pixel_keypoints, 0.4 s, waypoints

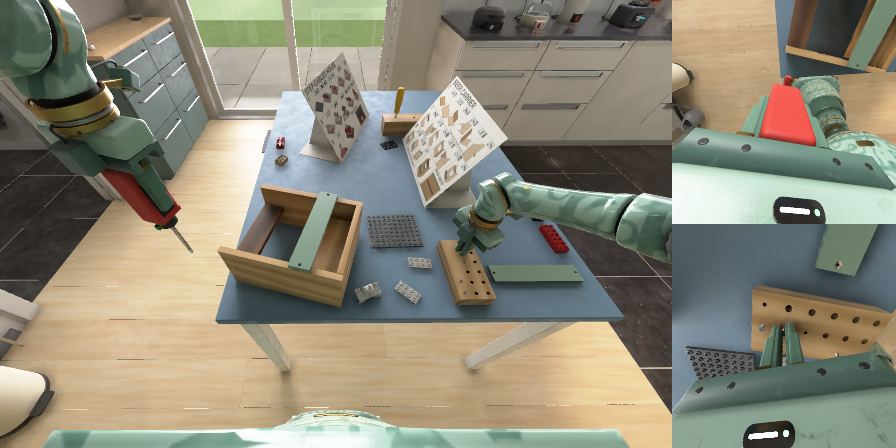R 348 71 696, 0 64 77, 40 70 -59, 6. L -280 -40 379, 0 64 77, 96 22 -18, 42. Base. Head 0 50. Camera 630, 0 -64 -77

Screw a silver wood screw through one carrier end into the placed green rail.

R654455372628503387634511392 L253345497328464500299453496 B500500500
